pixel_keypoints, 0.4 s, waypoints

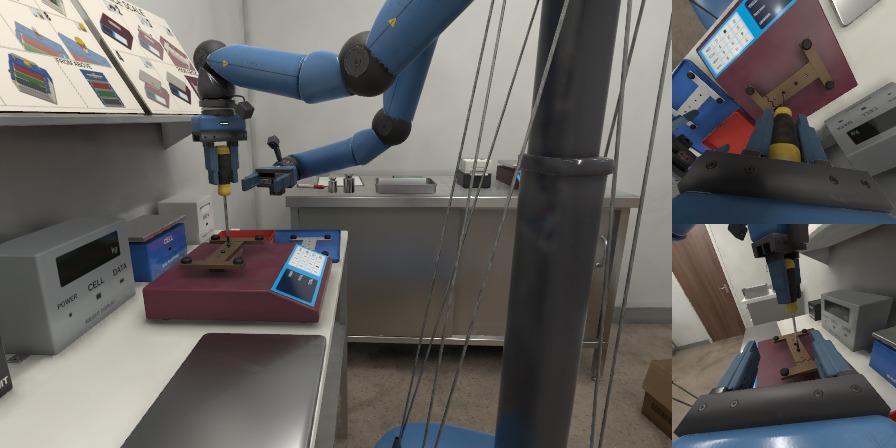R -177 -93 984, -24 30 -92, -97 -5 24, 70. L -230 -95 848, 1 97 25, -79 16 -60, 31. Base. Camera 363, -1 -97 -25

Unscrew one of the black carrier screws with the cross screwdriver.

R443426500 L381340500382431520391430480 B500500500
